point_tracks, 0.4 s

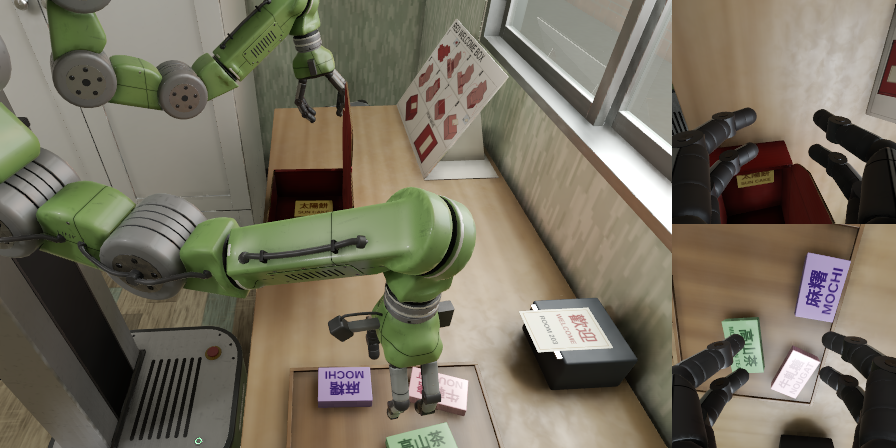R 80 201 589, -1 76 65, -21 -64 74, 69, tips 18 -43 147, 18 42 147, -18 42 147, -18 -43 146. L -25 -271 1070, 22 78 58, 97 -19 -12, 50, tips 19 33 147, 18 -33 147, -18 -33 147, -18 33 147. Base. Camera 646, 0 -76 -65
0: (406.3, 318.8, 0.511)
1: (406.7, 407.2, 0.556)
2: (385.7, 346.9, 0.622)
3: (0.018, -0.043, 0.147)
4: (0.018, 0.042, 0.147)
5: (-0.018, 0.042, 0.147)
6: (-0.018, -0.043, 0.146)
10: (311.6, 60.0, 1.000)
11: (338.7, 106.6, 1.066)
12: (310.2, 113.1, 1.075)
13: (0.019, 0.033, 0.147)
14: (0.018, -0.033, 0.147)
15: (-0.018, -0.033, 0.147)
16: (-0.018, 0.033, 0.147)
base: (0.000, 0.000, 0.000)

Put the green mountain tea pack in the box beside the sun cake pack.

0: (447.4, 360.7, 0.472)
1: (447.1, 452.4, 0.517)
2: (418.1, 383.0, 0.583)
5: (-0.018, 0.043, 0.147)
10: (311.8, 60.1, 1.000)
11: (338.9, 106.7, 1.066)
12: (310.2, 113.2, 1.074)
